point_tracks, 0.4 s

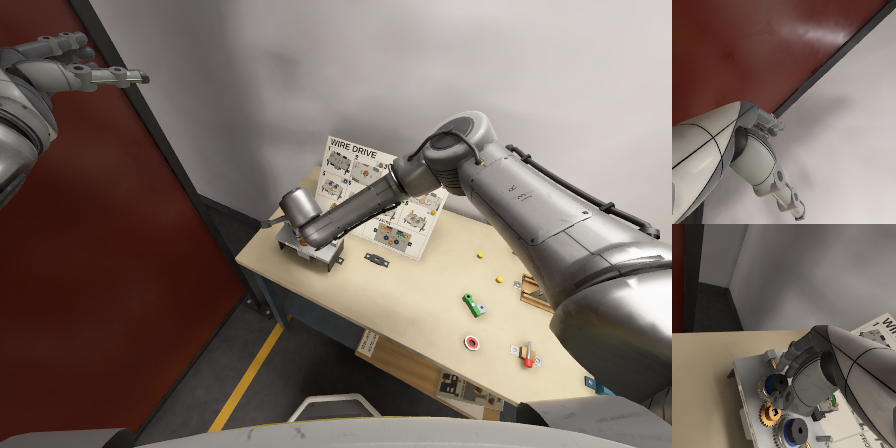R -119 8 826, 1 62 79, -23 -76 60, 29, tips 15 28 134, 26 73 136, 6 73 135, -11 43 67. L -314 -226 366, 51 -61 61, 85 45 -27, 104, tips 9 10 133, 25 -112 135, 6 -113 135, -11 -113 131. Base. Camera 782, 0 -62 -78
0: (290.8, 198.8, 0.732)
1: (297.6, 231.7, 0.812)
2: (295.3, 219.5, 0.841)
3: (0.015, 0.028, 0.134)
4: (0.026, 0.073, 0.136)
5: (0.006, 0.073, 0.135)
6: (-0.011, 0.043, 0.067)
10: (-8.7, 82.7, 0.293)
11: (134.4, 70.9, 0.349)
12: (77.8, 44.9, 0.382)
13: (0.009, 0.010, 0.133)
14: (0.025, -0.112, 0.135)
15: (0.006, -0.113, 0.135)
16: (-0.011, -0.113, 0.131)
base: (0.000, 0.000, 0.000)

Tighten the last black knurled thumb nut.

0: (291.8, 198.4, 0.732)
1: (302.2, 229.5, 0.816)
2: (291.1, 221.3, 0.836)
4: (0.026, 0.072, 0.136)
6: (-0.011, 0.044, 0.071)
10: (-7.7, 82.6, 0.293)
11: (135.1, 70.9, 0.350)
12: (78.5, 45.0, 0.383)
